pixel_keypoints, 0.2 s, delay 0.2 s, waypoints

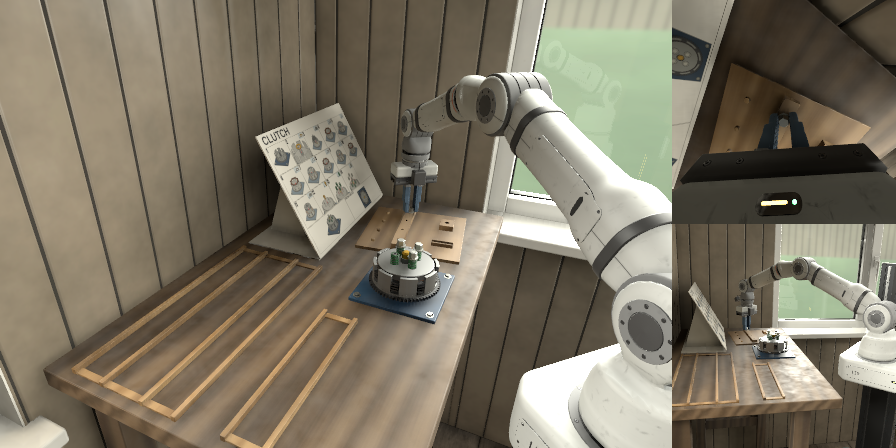R 199 -46 1175, -1 90 44, 98 -8 18, 15. Base. Camera 507, 1 -90 -44

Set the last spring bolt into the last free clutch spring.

R577405497570470498576469496 B500500501
